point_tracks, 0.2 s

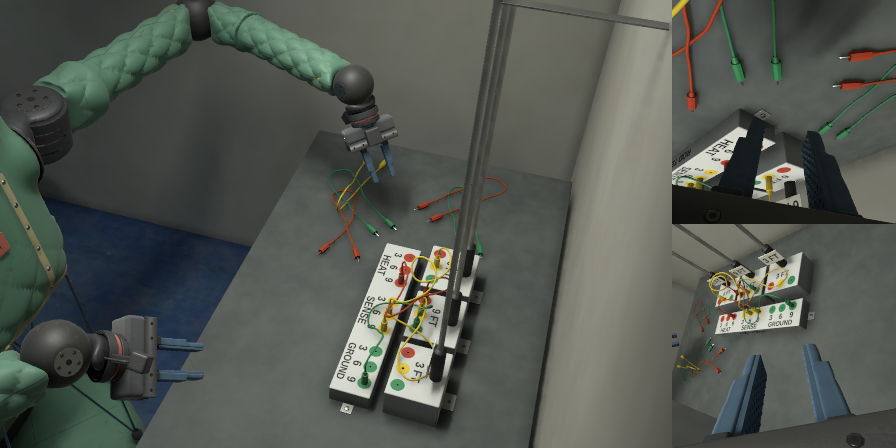R -210 202 1167, 73 16 66, 6 95 -30, 30. L 105 -112 1775, 32 90 30, 93 -36 10, 31. Base. Camera 1249, 1 -74 -68
0: (117.5, 356.4, 1.088)
1: (192.0, 343.6, 1.175)
2: (192.2, 377.9, 1.160)
10: (365.2, 122.4, 1.739)
11: (392.3, 168.7, 1.777)
12: (371.4, 176.8, 1.772)
base: (0.000, 0.000, 0.000)

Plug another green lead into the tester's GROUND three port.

0: (117.1, 356.3, 1.088)
1: (191.8, 343.4, 1.175)
2: (191.9, 377.8, 1.160)
10: (368.3, 132.6, 1.759)
11: (393.0, 178.8, 1.801)
12: (373.3, 186.8, 1.788)
